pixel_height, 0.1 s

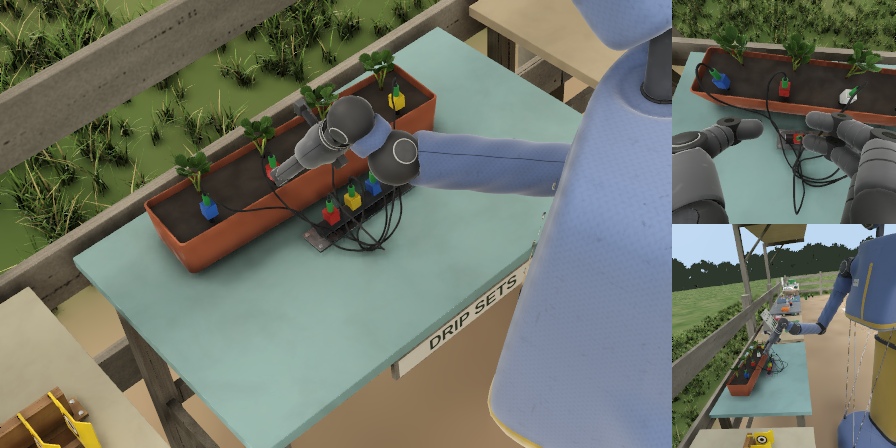R -203 1407 1449, -40 79 47, 76 0 64, 48, tips 0 -36 158, 15 35 160, -15 35 160. Base. Camera 1622, -7 73 67, 99 10 0

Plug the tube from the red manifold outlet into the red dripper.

R303157233497501497501t500500500i500500500m500500500 B500500500
